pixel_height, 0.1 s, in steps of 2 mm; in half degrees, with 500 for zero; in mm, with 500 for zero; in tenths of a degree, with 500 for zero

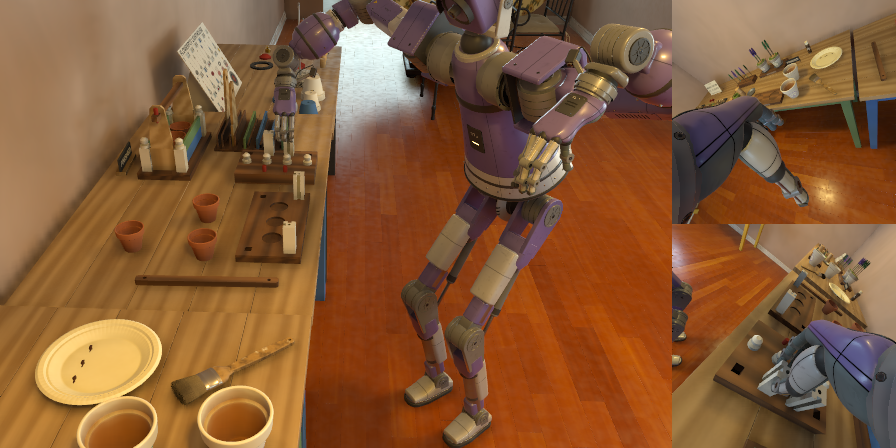R -130 767 1743, 0 100 0, -4 0 -100, 23, tips 16 30 126, 22 68 126, 3 68 125, -12 77 122. L 348 471 925, 0 100 0, 84 0 54, 96, tips 15 12 123, 21 -106 124, 4 -106 125, -13 -107 122. Base. Camera 1663, 1 53 85, 100 -1 0

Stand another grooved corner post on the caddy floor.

R288130454500500500485t500517496i499491498m501492497r500500500 L543172596 B500500500
